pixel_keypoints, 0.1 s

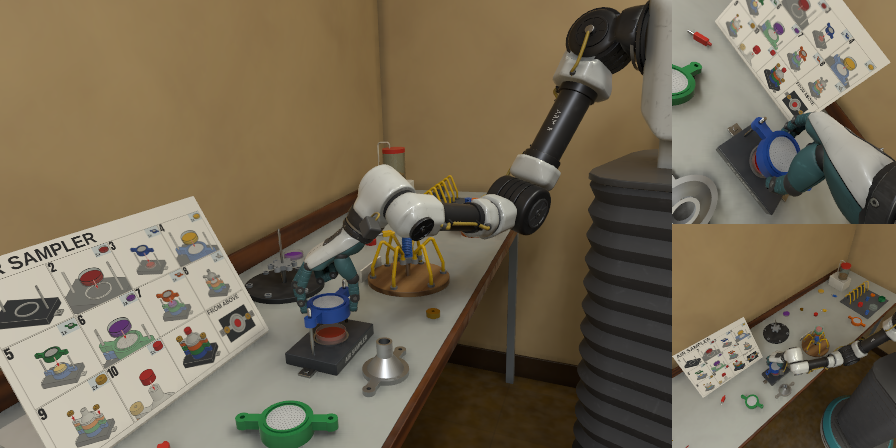R -11 140 868, 7 95 31, -99 2 16, 69, tips 15 7 125, 24 90 125, 6 90 125, -10 43 56, -22 42 51. Base. Camera 461, -7 -96 -28

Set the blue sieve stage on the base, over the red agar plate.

R489543509515638509473636506t501522498i499490501m500488499r500499501l501499501 B500500500
